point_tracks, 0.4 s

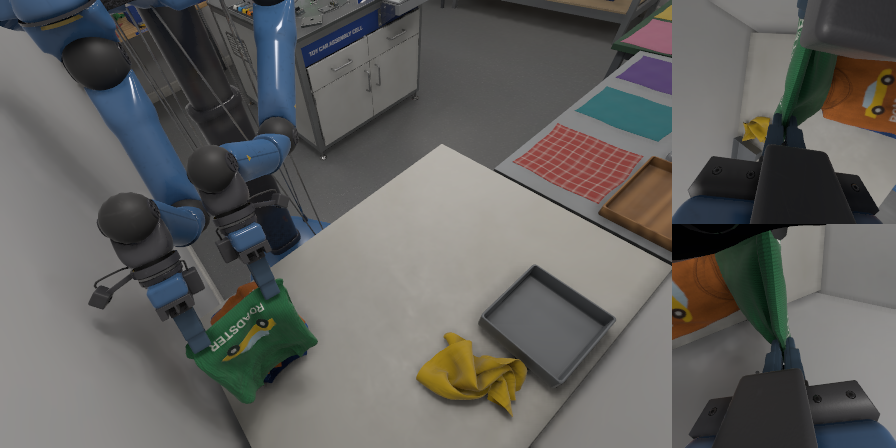R -226 192 537, 34 90 27, 46 9 -88, 7. L -119 114 575, 34 90 27, -46 -10 88, 8. Base. Camera 796, -16 -61 -78
0: (162.9, 277.2, 0.504)
1: (197.5, 336.1, 0.549)
2: (198.9, 342.8, 0.524)
10: (239.1, 226.8, 0.542)
11: (265.5, 285.5, 0.588)
12: (269.9, 289.8, 0.563)
base: (0.000, 0.000, 0.000)

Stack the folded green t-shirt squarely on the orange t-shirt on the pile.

0: (166.4, 272.1, 0.527)
1: (199.2, 329.0, 0.571)
2: (200.5, 334.7, 0.550)
10: (239.1, 223.9, 0.566)
11: (264.4, 280.7, 0.611)
12: (268.2, 284.4, 0.588)
